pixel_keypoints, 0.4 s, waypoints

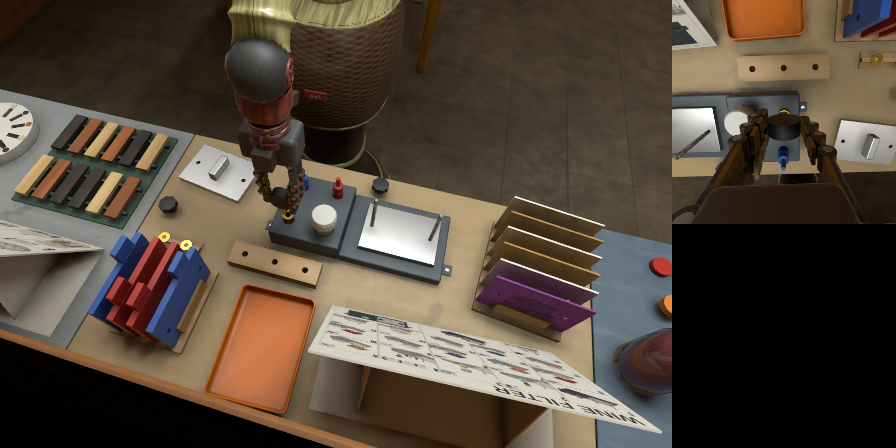R -101 -53 751, -2 51 86, -97 -23 12, 42. Base. Camera 785, 2 -50 -87

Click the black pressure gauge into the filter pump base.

R441396534461461531435452530 B500500500
